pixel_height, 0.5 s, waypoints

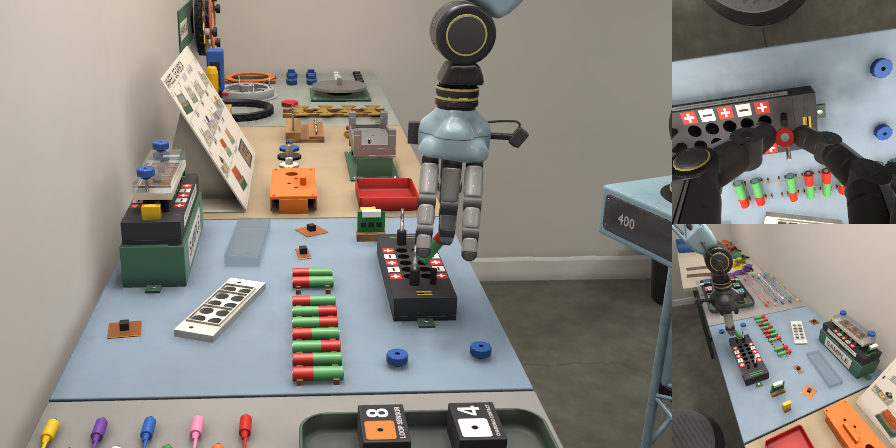R 164 429 1142, -3 100 -4, -14 -5 -99, 14, tips 0 -19 176, 30 110 168, 0 18 178, -30 111 168. Camera 558, 0 35 94, 100 0 0

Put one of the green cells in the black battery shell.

R413205122484571455487t500506498i500487507m500491497r500487507
